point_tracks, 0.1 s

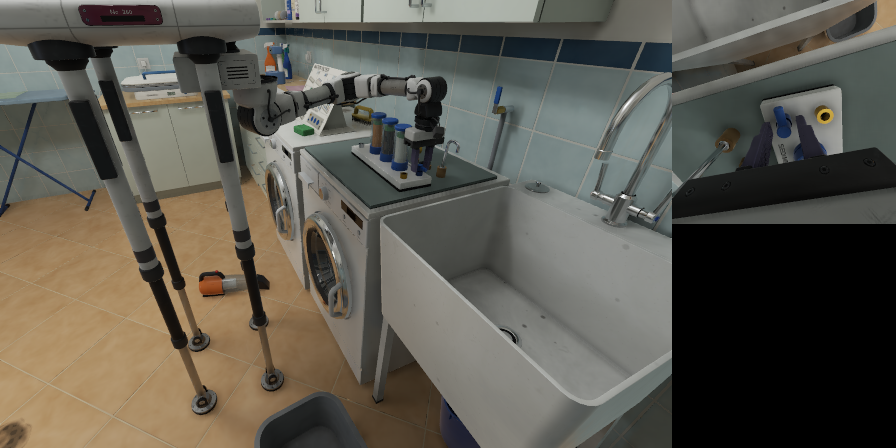R 262 -178 1000, 0 84 54, -93 20 -31, 34. Base. Camera 1307, -1 -85 -53
0: (424.8, 127.1, 0.935)
1: (426.4, 164.5, 1.008)
2: (411.8, 167.0, 0.992)
base: (0.000, 0.000, 0.000)

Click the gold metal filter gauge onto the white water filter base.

0: (424.8, 126.7, 0.935)
1: (426.4, 164.2, 1.008)
2: (411.8, 166.7, 0.991)
